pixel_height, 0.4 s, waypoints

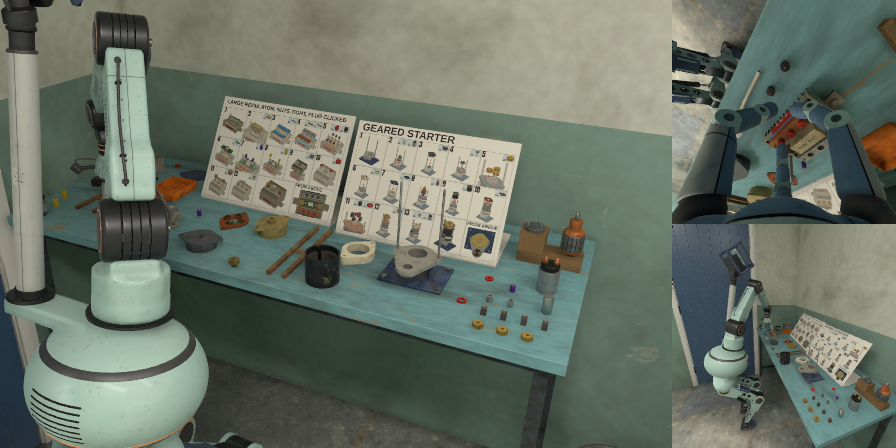R -545 720 1551, 3 100 0, 32 -1 95, 49, tips 0 -17 147, 14 9 147, -57 30 149. Base. Camera 783, 1 44 90, 100 -1 0

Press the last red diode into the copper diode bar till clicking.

R103215041500490503469t500497500i503501500m546477491 B500501501
